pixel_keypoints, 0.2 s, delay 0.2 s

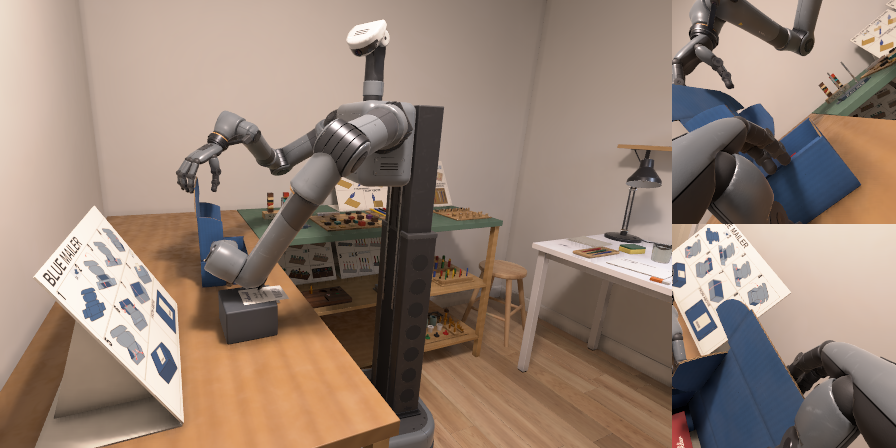R -398 -109 1113, -10 98 19, -60 9 -80, 64, tips 16 6 124, 27 87 125, 6 87 125, -16 87 121. L -293 123 1023, -22 64 74, 23 77 -60, 65, tips 17 -7 124, 27 -87 125, 6 -89 125, -16 -87 121. Base. Camera 452, 4 -97 -25

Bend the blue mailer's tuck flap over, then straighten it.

R368383500377444497355444503t500501500i500500500m500500500r500500500 L393533503394589506392556500t500500500i500500500m500502500r500500500 B500500500
